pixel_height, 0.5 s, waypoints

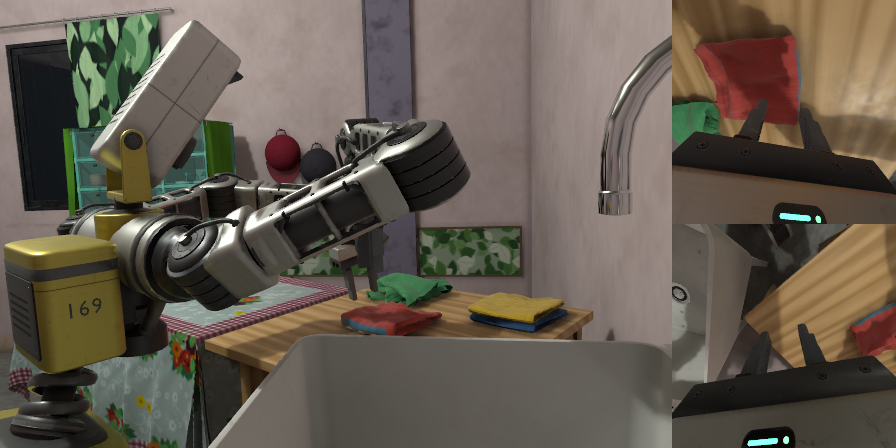R 49 179 900, 3 100 2, -39 0 92, 39. L 48 299 1198, 14 98 16, -87 19 -46, 45. Base. Camera 400, -1 12 99, 100 5 0

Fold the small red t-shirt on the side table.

R361263222497492502500 L365296087494465494500 B500500500
